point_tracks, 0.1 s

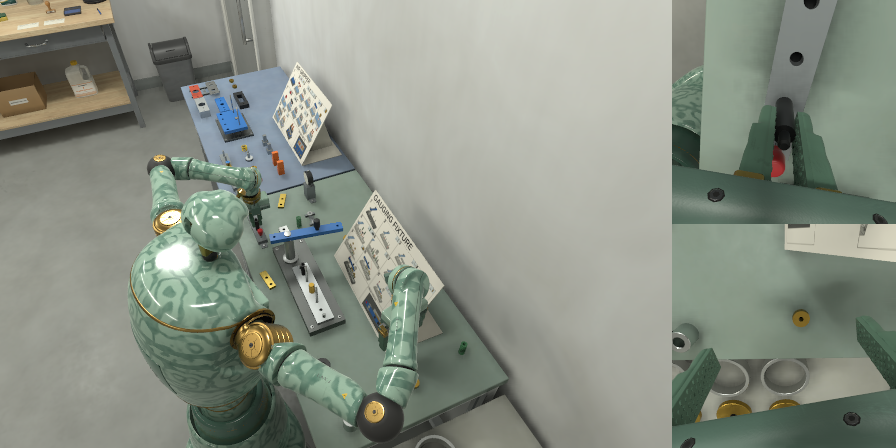R 168 282 1179, 2 71 71, 81 -42 40, 110. L -293 -5 1688, 2 70 71, 92 -29 26, 15. Base. Camera 1252, -2 -70 -71
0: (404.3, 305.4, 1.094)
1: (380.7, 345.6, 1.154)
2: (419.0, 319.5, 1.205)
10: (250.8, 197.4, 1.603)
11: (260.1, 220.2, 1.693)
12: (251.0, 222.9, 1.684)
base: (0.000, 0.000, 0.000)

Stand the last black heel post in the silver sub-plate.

10: (249.5, 189.3, 1.575)
11: (257.2, 213.6, 1.663)
12: (251.8, 215.1, 1.657)
